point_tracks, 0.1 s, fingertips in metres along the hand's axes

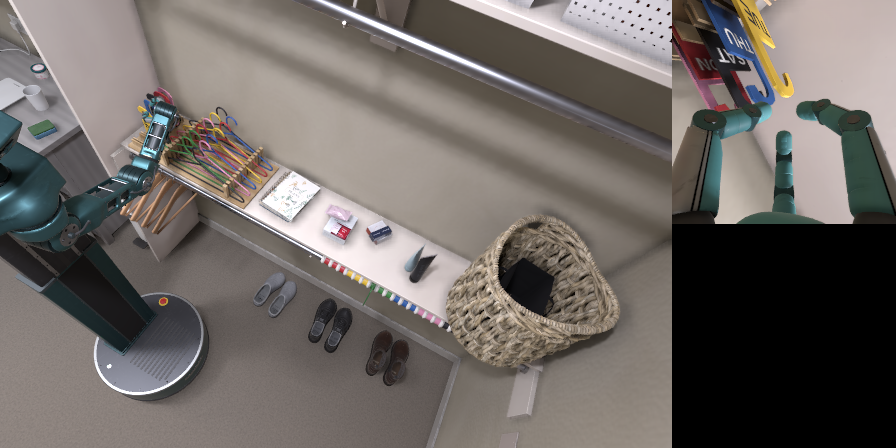R -737 -455 1508, -74 -36 56, -48 -30 -83, 31, tips 0 -24 152, 21 12 152, -21 12 153. Base. Camera 2320, 14 -54 -83
0: (166.5, 115.9, 1.441)
1: (157.3, 113.3, 1.529)
2: (146.1, 106.4, 1.487)
3 thumb: (0.000, -0.024, 0.152)
4 index: (0.021, 0.012, 0.152)
5 middle: (-0.021, 0.012, 0.153)
base: (0.000, 0.000, 0.000)

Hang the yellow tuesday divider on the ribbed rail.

0: (166.0, 119.2, 1.463)
1: (156.9, 116.4, 1.551)
2: (146.0, 109.7, 1.509)
3 thumb: (0.000, -0.023, 0.151)
4 index: (0.021, 0.011, 0.152)
5 middle: (-0.020, 0.012, 0.153)
